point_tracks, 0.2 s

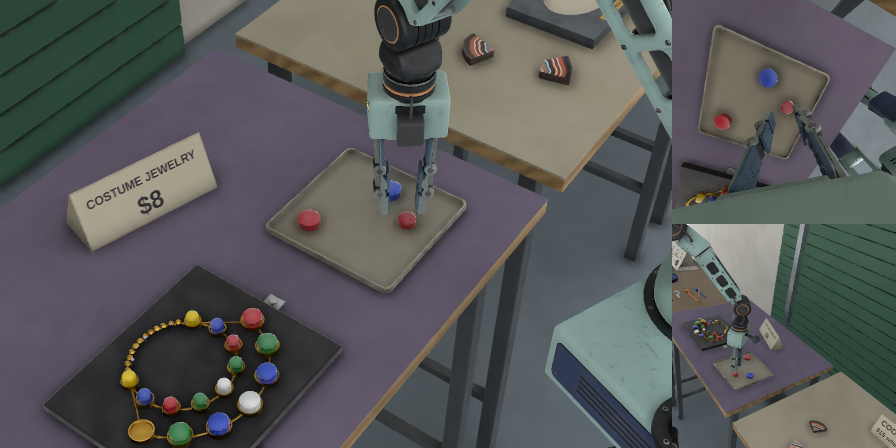R 87 -36 1426, 0 71 71, 100 -2 2, 34. Base. Camera 1041, 0 -71 -71
0: (405.7, 124.4, 1.341)
1: (381.0, 195.8, 1.425)
2: (422.6, 194.9, 1.426)
base: (0.000, 0.000, 0.000)

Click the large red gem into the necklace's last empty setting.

0: (410.3, 127.8, 1.350)
1: (385.4, 198.5, 1.435)
2: (426.7, 197.4, 1.436)
